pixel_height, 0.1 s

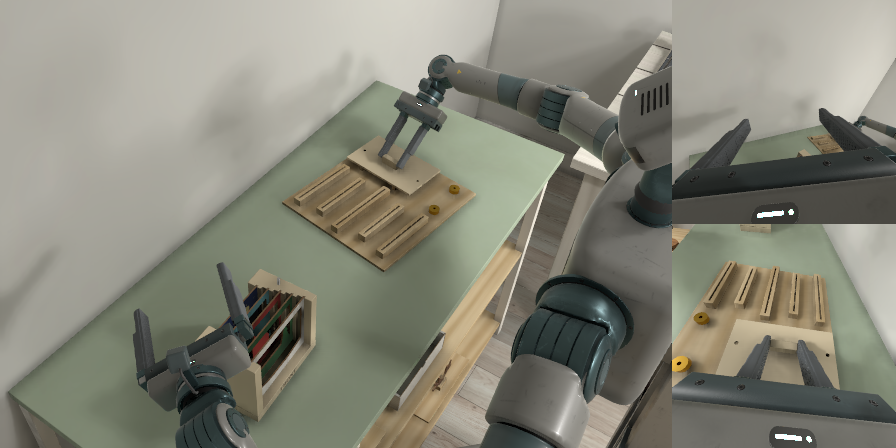R 189 1174 1462, -49 68 -54, -74 0 67, 49. L -192 814 681, -30 12 95, 86 -41 32, 128. Base. Camera 1223, 3 70 72, 100 -4 0

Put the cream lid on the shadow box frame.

R389156070500505500490 L182295408 B500500500
